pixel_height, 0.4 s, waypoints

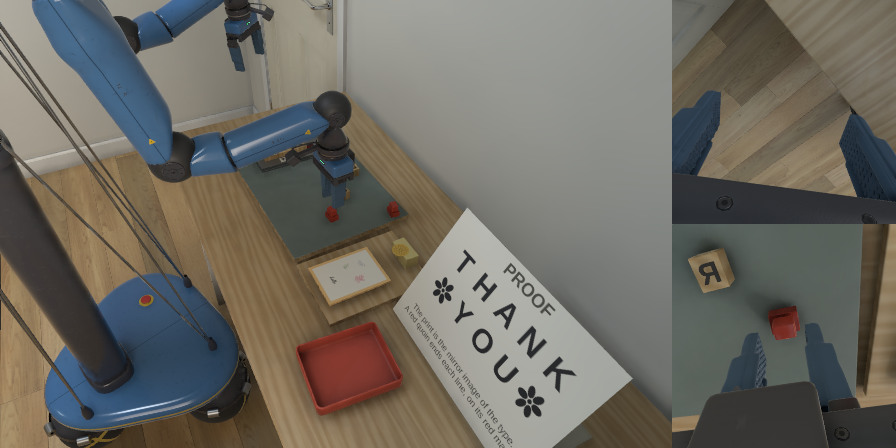R -7 736 842, 0 100 0, 50 0 -86, 34. L -252 657 1365, 9 100 3, -44 7 -89, 94. Camera 817, 0 70 72, 100 0 0

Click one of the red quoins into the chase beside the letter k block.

R332208043500499500493 L249057159
